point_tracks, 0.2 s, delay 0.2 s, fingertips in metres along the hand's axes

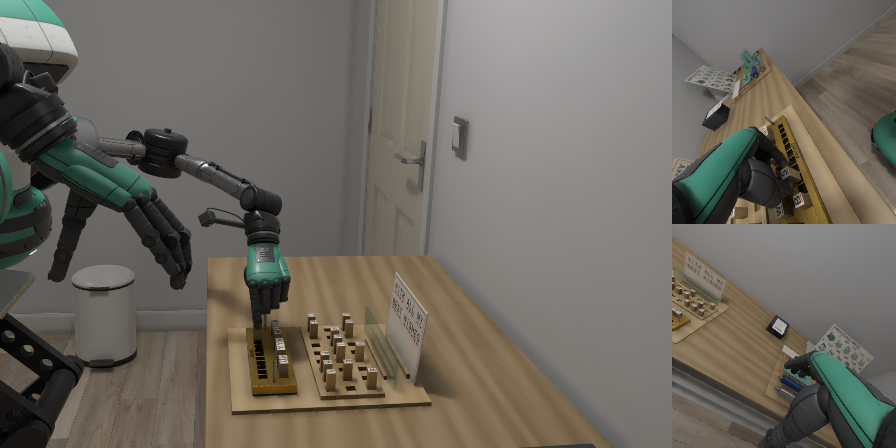R -216 46 719, -4 97 26, 99 1 11, 96, tips 15 -12 123, 21 106 124, 4 106 125, -13 107 122, -28 104 102. L -142 173 1303, -4 97 24, -20 -24 95, 2, tips 15 -34 124, 16 -58 125, 7 -45 63, -10 -42 56, -22 -42 51. Base. Camera 579, 4 -97 -26
0: (113.7, 150.2, 0.688)
1: (57.6, 269.2, 0.712)
2: (177.3, 270.0, 0.725)
3 thumb: (0.015, -0.012, 0.123)
4 index: (0.021, 0.106, 0.124)
5 middle: (0.004, 0.106, 0.125)
6 ring: (-0.013, 0.107, 0.122)
7 little: (-0.028, 0.104, 0.102)
10: (257.1, 255.3, 1.275)
11: (255.8, 316.8, 1.314)
12: (257.0, 321.4, 1.292)
13 thumb: (0.015, -0.034, 0.124)
14 index: (0.016, -0.058, 0.125)
15 middle: (0.007, -0.045, 0.063)
16 ring: (-0.010, -0.042, 0.056)
17 little: (-0.022, -0.042, 0.051)
base: (0.000, 0.000, 0.000)

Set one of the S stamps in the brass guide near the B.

0: (113.7, 150.3, 0.688)
1: (57.6, 269.3, 0.712)
2: (177.4, 270.1, 0.725)
10: (257.4, 259.3, 1.277)
11: (256.1, 320.8, 1.315)
12: (257.2, 324.9, 1.296)
13 thumb: (0.016, -0.044, 0.120)
14 index: (0.018, -0.049, 0.122)
16 ring: (-0.011, -0.043, 0.056)
